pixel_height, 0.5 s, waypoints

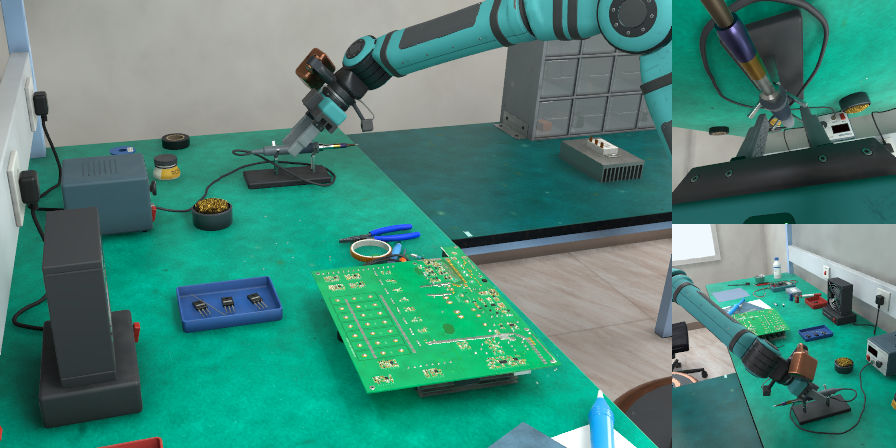R -81 508 1466, -68 71 -17, 24 0 -97, 45. Camera 582, 1 42 91, 100 -1 0

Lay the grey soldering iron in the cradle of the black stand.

R296127109500500500521
